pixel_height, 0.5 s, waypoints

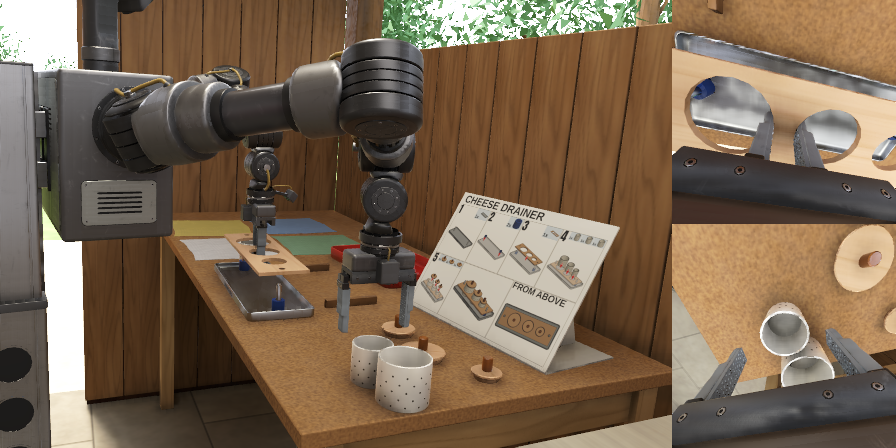R 84 351 966, 0 100 0, 93 0 36, 100. L -166 364 1452, 0 100 0, 36 0 -93, 23. Base. Camera 458, 1 19 98, 100 -6 0

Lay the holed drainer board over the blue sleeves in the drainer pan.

R373320107500500500500 L256253088500500500477 B500500500
